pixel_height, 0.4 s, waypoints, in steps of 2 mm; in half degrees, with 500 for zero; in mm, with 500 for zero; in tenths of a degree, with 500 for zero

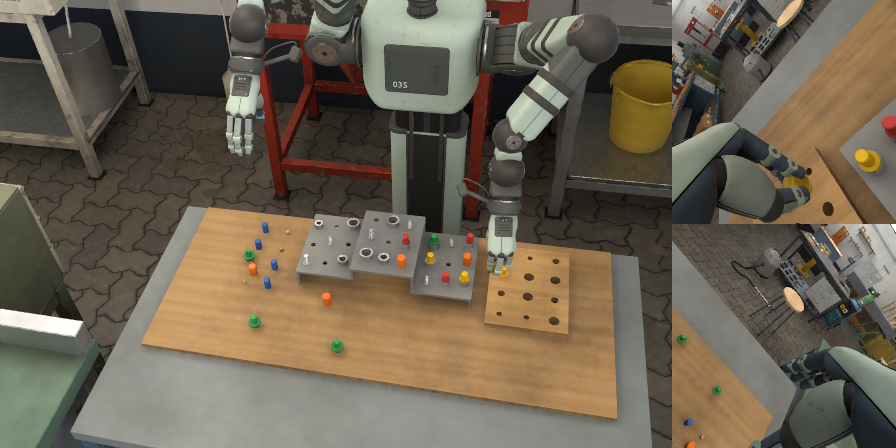R -218 849 1090, 0 100 0, -23 0 -97, 81, tips 13 -10 103, 18 89 104, 3 90 105, -11 90 102. L 239 1138 985, 0 100 0, 12 0 99, 6, tips 12 -27 105, 20 -44 106, 6 -48 105, -8 -35 50. Base. Camera 2103, -5 71 70, 100 7 0

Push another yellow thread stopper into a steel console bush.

R252134627500500500500 L420242505499508500494t501493498i500500499m500502499r500500500 B500500500
